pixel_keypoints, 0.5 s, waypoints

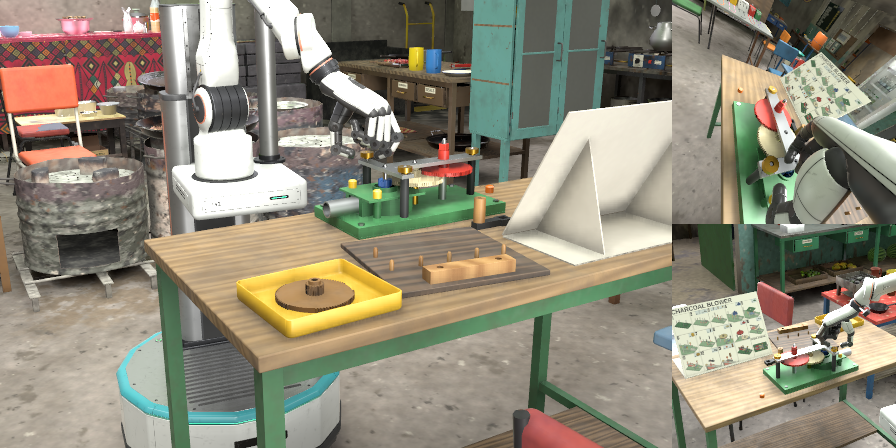R 61 -135 1602, 0 95 30, 98 6 -21, 22, tips 24 35 155, 24 97 157, 9 62 104, -14 58 90, -31 56 80. Base. Camera 440, -1 -96 -29

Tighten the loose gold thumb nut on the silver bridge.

R537319502528402501544404502t500500500i500500500m500500502r500499504l501500504 B500500500
